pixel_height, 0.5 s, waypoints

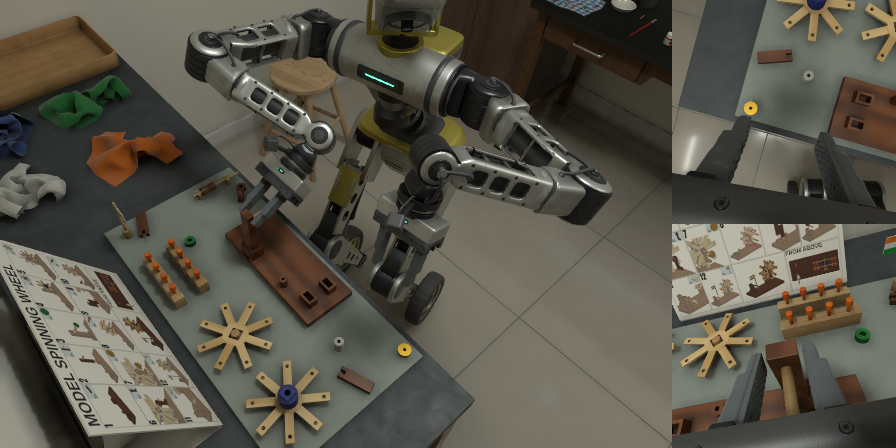R -157 792 674, -66 50 -56, -65 0 76, 34. L 111 717 497, -20 94 -28, -70 6 71, 59. Base. Camera 938, 1 77 64, 100 -2 0

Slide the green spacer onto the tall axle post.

R255208154500500500500 L388259226496515498483 B500500500
